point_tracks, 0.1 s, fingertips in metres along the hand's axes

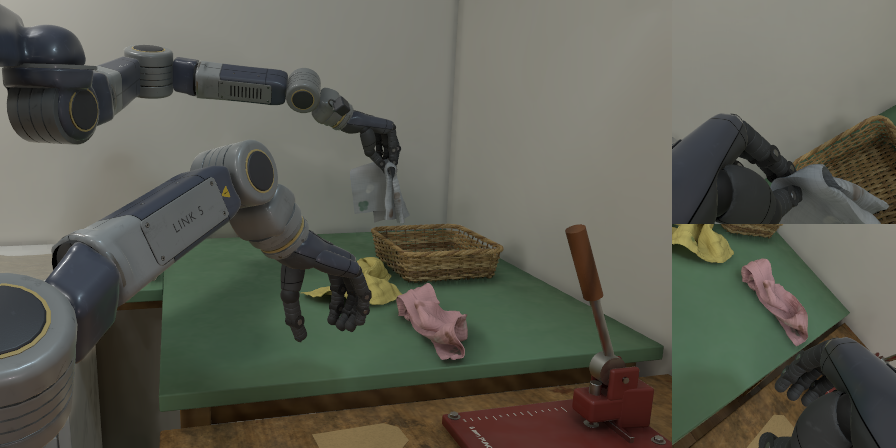R -21 122 783, 2 95 31, 77 -21 60, 40, tips 15 19 125, 21 74 126, 4 74 126, -13 75 121, -27 77 110. L 108 -118 1308, 32 89 33, -88 41 -25, 0, tips 18 -40 123, 23 -53 126, 8 -50 126, -13 -47 122, -28 -49 109. Base. Camera 385, 2 -98 -21
0: (315.4, 229.8, 0.746)
1: (298.2, 329.3, 0.766)
2: (336.4, 314.8, 0.801)
3 thumb: (0.015, 0.019, 0.125)
4 index: (0.021, 0.074, 0.126)
5 middle: (0.004, 0.074, 0.126)
6 ring: (-0.013, 0.075, 0.121)
7 little: (-0.027, 0.077, 0.110)
10: (370.1, 110.9, 1.268)
11: (383.3, 167.8, 1.305)
12: (391.6, 164.1, 1.310)
13 thumb: (0.018, -0.040, 0.123)
14 index: (0.023, -0.053, 0.126)
15 middle: (0.008, -0.050, 0.126)
16 ring: (-0.013, -0.047, 0.122)
17 little: (-0.028, -0.049, 0.109)
base: (0.000, 0.000, 0.000)

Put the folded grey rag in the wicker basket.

0: (314.9, 229.5, 0.746)
1: (297.7, 329.0, 0.765)
2: (336.1, 314.4, 0.801)
6 ring: (-0.012, 0.075, 0.121)
10: (383.9, 111.9, 1.278)
11: (399.3, 166.9, 1.319)
12: (407.0, 162.6, 1.325)
13 thumb: (0.020, -0.075, 0.104)
14 index: (0.018, -0.027, 0.114)
15 middle: (0.005, -0.038, 0.119)
